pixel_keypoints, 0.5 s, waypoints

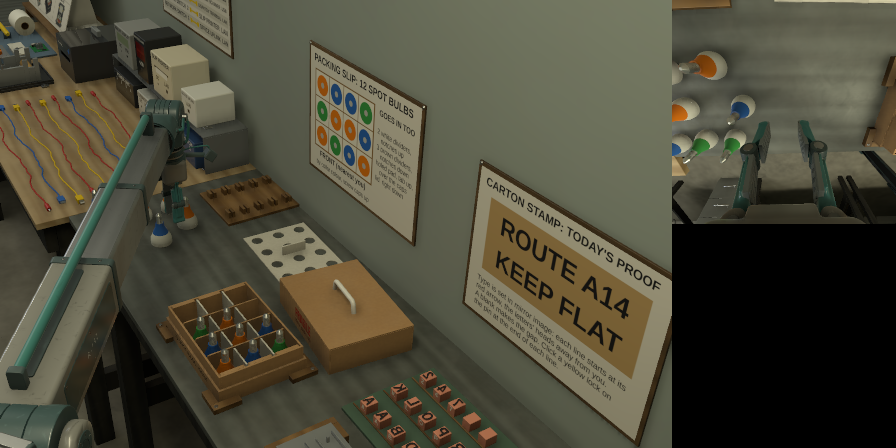R -359 -28 1797, -2 86 52, 53 45 -72, 36. Base. Camera 1868, 2 -85 -52

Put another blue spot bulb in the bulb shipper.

R316387535317449533326464534 B500500500
